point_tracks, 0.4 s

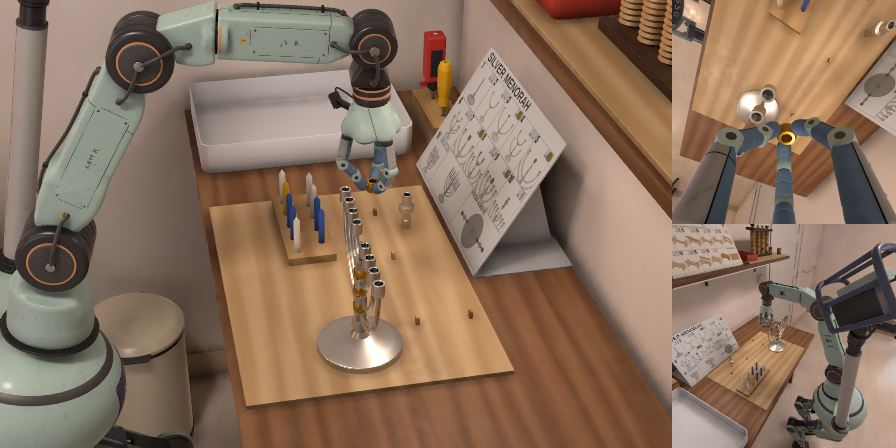R 56 -70 1836, 1 84 55, 99 -9 14, 17, tips 0 -13 146, 15 9 146, -16 9 146. Base. Camera 1201, 0 -84 -54
0: (370.2, 115.0, 1.771)
1: (358.4, 181.2, 1.834)
2: (380.4, 179.2, 1.839)
3: (0.000, -0.013, 0.146)
4: (0.015, 0.009, 0.146)
5: (-0.016, 0.009, 0.146)
base: (0.000, 0.000, 0.000)

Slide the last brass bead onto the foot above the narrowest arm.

0: (362.4, 135.4, 1.686)
1: (354.7, 203.8, 1.750)
2: (368.6, 202.6, 1.753)
3: (0.000, -0.003, 0.141)
4: (0.000, 0.001, 0.137)
5: (0.001, 0.000, 0.137)
